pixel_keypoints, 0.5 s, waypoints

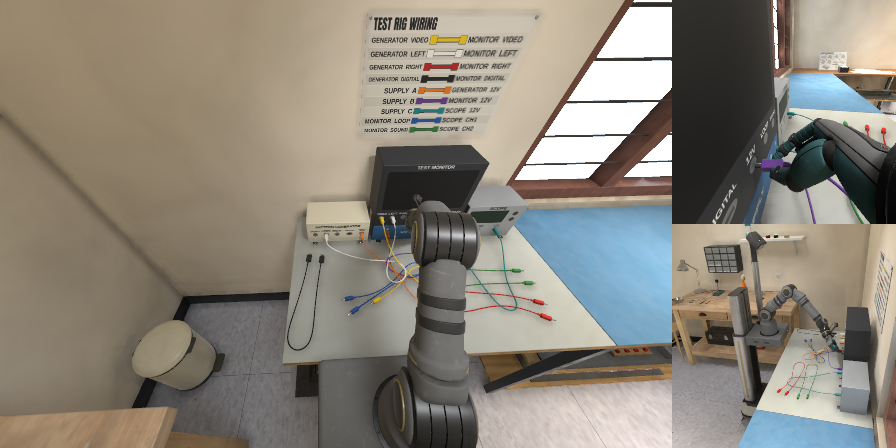R 363 -10 834, 10 0 100, 99 10 -10, 0, tips 10 30 103, 17 47 105, 5 38 52. Base. Head -3 45. Camera 718, 0 -71 -71

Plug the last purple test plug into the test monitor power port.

R607490509593492507595493509t508517494i499483492m500500500 B500500500 E499500
